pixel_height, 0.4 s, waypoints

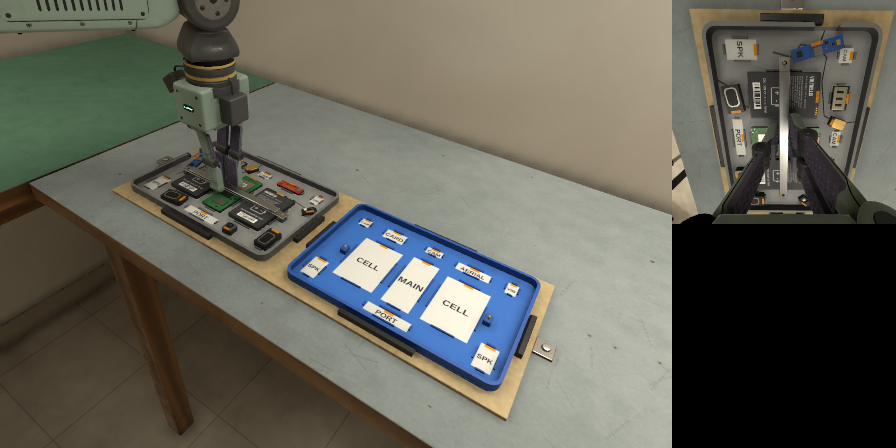R -145 353 544, 0 100 0, 55 0 83, 11. Camera 381, 4 62 78, 100 -7 0

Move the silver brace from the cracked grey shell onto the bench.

R226162051500500500489
